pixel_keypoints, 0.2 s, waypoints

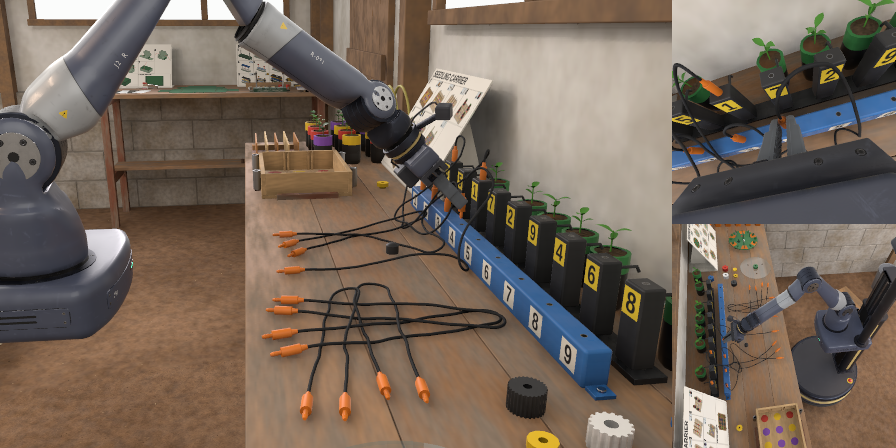R 208 -43 1086, 69 66 30, 13 30 -95, 10. Base. Camera 373, 0 -96 -30

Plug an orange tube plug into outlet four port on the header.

R575394501618463497622467505 B500500500
